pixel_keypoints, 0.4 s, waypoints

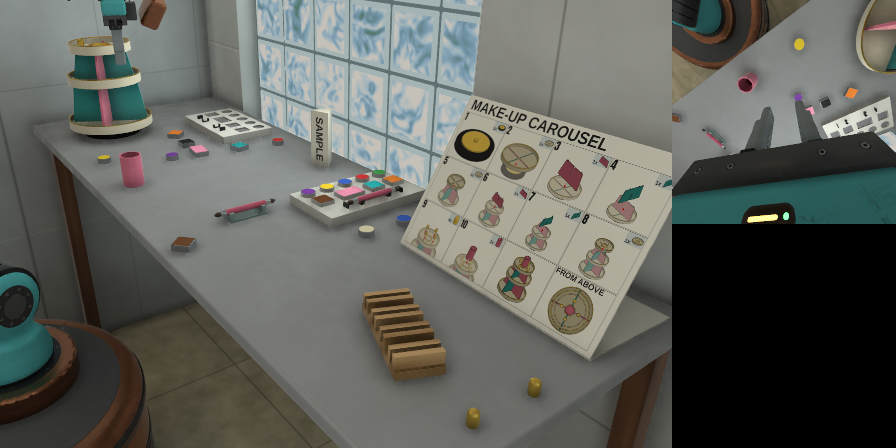R -469 -362 1366, -1 90 43, -31 -41 86, 31. Base. Camera 516, 0 -90 -43

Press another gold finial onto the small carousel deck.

R306198414315296415312287417 B500500500
